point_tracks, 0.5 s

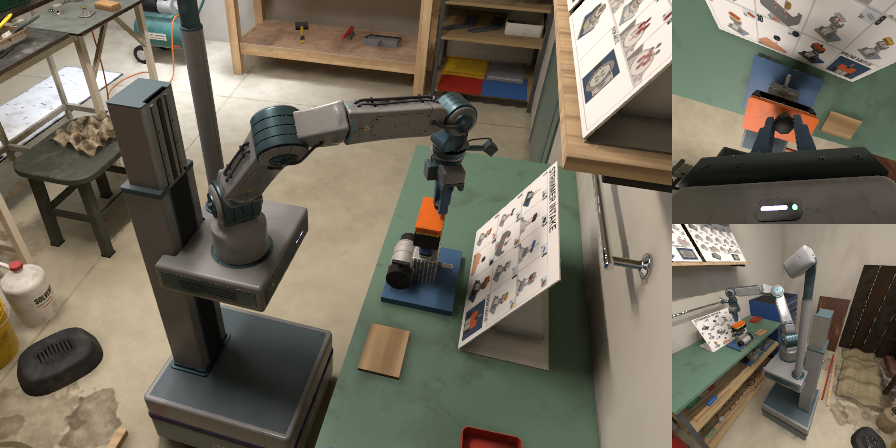R 235 -45 1230, 0 77 63, 14 63 -76, 26. Base. Camera 987, 0 -77 -63
0: (446.8, 157.6, 1.154)
1: (436.8, 196.8, 1.248)
2: (442.7, 209.2, 1.213)
base: (0.000, 0.000, 0.000)

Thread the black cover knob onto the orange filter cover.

0: (447.8, 161.5, 1.161)
1: (438.1, 200.9, 1.253)
2: (443.3, 211.8, 1.222)
